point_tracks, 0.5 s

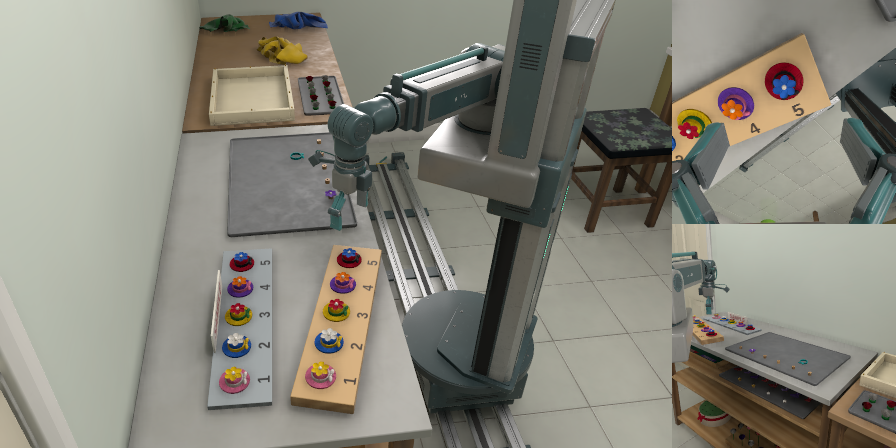R 31 -16 1346, 1 81 59, 55 -50 67, 96. Base. Camera 944, 0 -80 -59
0: (349.0, 170.1, 1.275)
1: (334.3, 228.6, 1.308)
2: (362.0, 203.5, 1.385)
base: (0.000, 0.000, 0.000)

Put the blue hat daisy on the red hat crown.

done
